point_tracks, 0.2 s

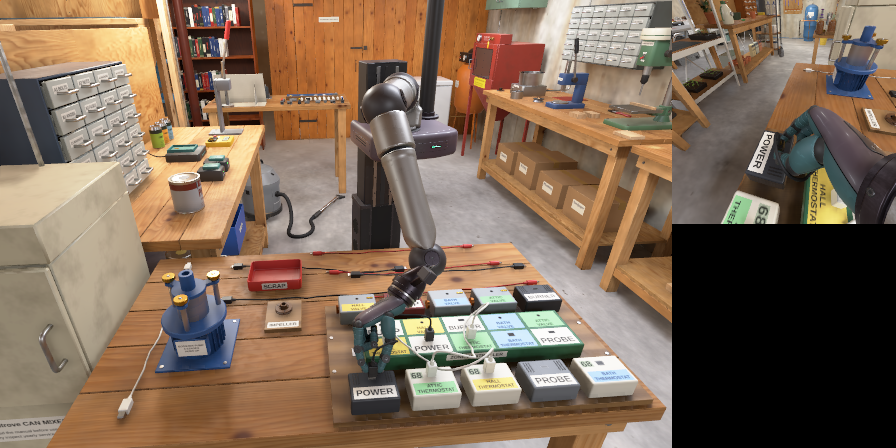R 71 271 762, -2 98 -19, -100 -3 -3, 4, tips 15 34 124, 15 62 125, 7 45 63, -10 43 56, -22 42 51. Base. Camera 670, -1 -89 -45
0: (372.3, 300.8, 0.785)
1: (378.5, 364.6, 0.763)
2: (365.8, 364.4, 0.762)
3: (0.015, 0.034, 0.124)
4: (0.015, 0.062, 0.125)
5: (0.007, 0.045, 0.063)
6: (-0.010, 0.043, 0.056)
7: (-0.022, 0.042, 0.051)
base: (0.000, 0.000, 0.000)

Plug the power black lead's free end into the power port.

0: (372.1, 303.1, 0.788)
1: (377.1, 366.7, 0.765)
2: (366.7, 366.6, 0.765)
3: (0.016, 0.049, 0.119)
4: (0.017, 0.049, 0.121)
5: (0.007, 0.045, 0.064)
7: (-0.021, 0.041, 0.051)
